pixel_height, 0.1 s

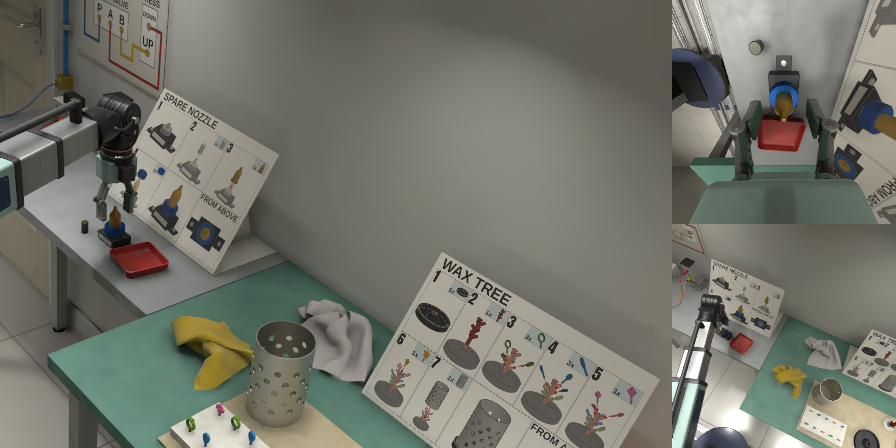R -349 844 1464, 0 100 0, 66 0 75, 57. Camera 922, 8 47 88, 98 -17 0

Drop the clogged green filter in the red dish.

R104199097500484500500
